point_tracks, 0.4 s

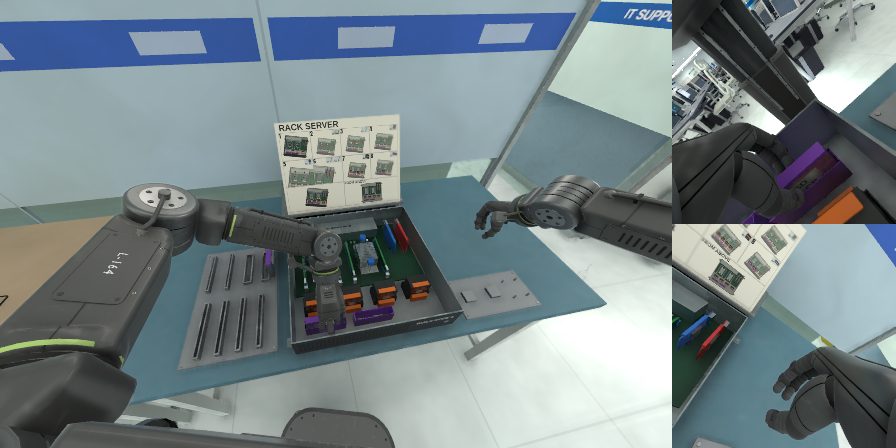R 372 17 565, 0 70 72, 8 -72 69, 18, tips 13 24 104, 20 54 106, 5 55 105, -8 34 55, -18 33 50. L -27 237 562, -1 70 72, -16 -71 69, 24, tips 13 -21 105, 21 -57 105, 5 -57 105, -8 -33 56, -18 -33 49. Base. Camera 635, 0 -69 -72
0: (508.8, 191.7, 0.479)
1: (485.2, 235.2, 0.552)
2: (479.6, 224.1, 0.578)
3: (0.013, 0.024, 0.104)
4: (0.020, 0.054, 0.106)
5: (0.005, 0.055, 0.105)
6: (-0.008, 0.034, 0.055)
7: (-0.018, 0.033, 0.050)
10: (322.9, 295.1, 0.476)
11: (323.3, 308.8, 0.577)
12: (325.6, 326.4, 0.547)
13: (0.013, -0.021, 0.105)
14: (0.021, -0.057, 0.105)
15: (0.005, -0.057, 0.105)
16: (-0.008, -0.033, 0.056)
17: (-0.018, -0.033, 0.049)
base: (0.000, 0.000, 0.000)

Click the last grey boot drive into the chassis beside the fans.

0: (508.5, 191.7, 0.479)
1: (485.1, 235.2, 0.552)
2: (479.4, 224.2, 0.579)
3: (0.013, 0.023, 0.104)
5: (0.005, 0.055, 0.106)
6: (-0.009, 0.034, 0.055)
10: (321.7, 289.4, 0.462)
11: (322.1, 304.2, 0.564)
12: (324.8, 322.5, 0.533)
14: (0.020, -0.058, 0.105)
15: (0.005, -0.058, 0.105)
